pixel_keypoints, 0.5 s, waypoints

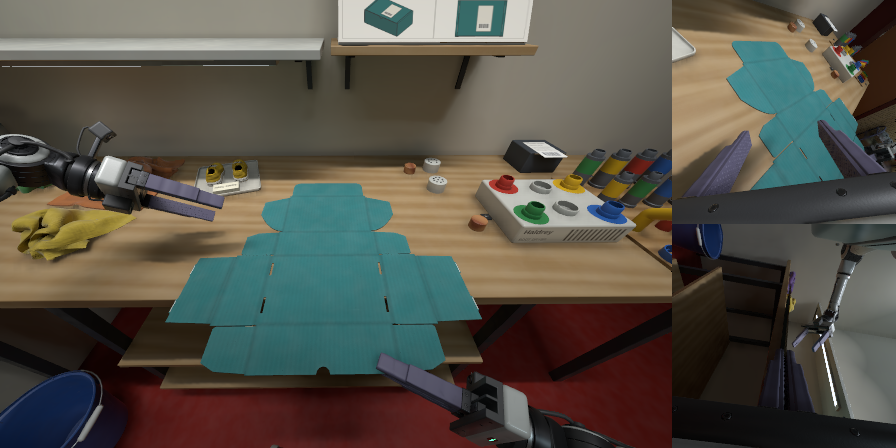R 77 223 368, -91 -29 31, 0 -73 -69, 3. L -260 -32 490, 81 25 53, 58 -22 -79, 96. Base. Head 8 42. Camera 1211, 0 -74 -67

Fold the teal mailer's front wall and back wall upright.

R612767639543712587545713589 L305449498381464501372486499 B500500500
